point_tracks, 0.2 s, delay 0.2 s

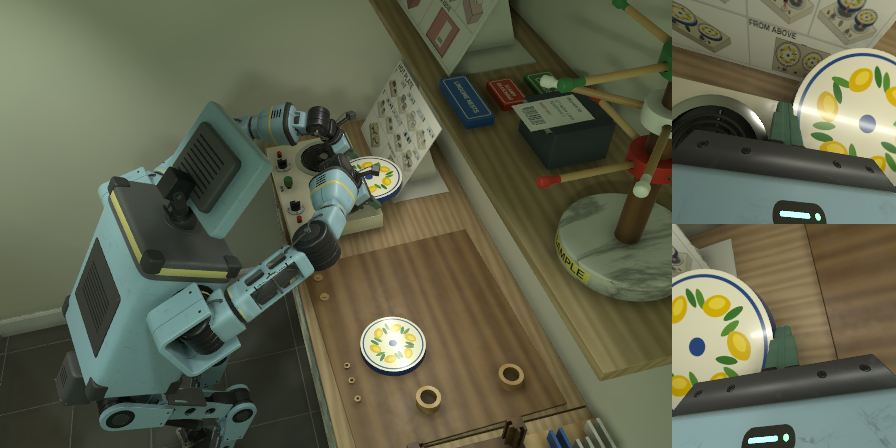R 121 -59 1907, 58 46 67, 24 70 -68, 0. L 65 -217 2057, 57 44 69, 28 69 -67, 0. Base. Camera 1420, -6 -71 -70
0: (352.7, 183.7, 1.827)
1: (374.4, 201.3, 1.914)
2: (376.2, 205.8, 1.901)
10: (333.8, 136.3, 1.974)
11: (356.0, 158.0, 2.050)
12: (354.1, 154.2, 2.064)
base: (0.000, 0.000, 0.000)

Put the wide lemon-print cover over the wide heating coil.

0: (351.5, 182.9, 1.828)
1: (373.0, 200.0, 1.917)
2: (375.0, 204.5, 1.903)
10: (334.0, 136.9, 1.970)
11: (356.5, 159.1, 2.044)
12: (354.7, 155.2, 2.058)
base: (0.003, 0.008, 0.038)
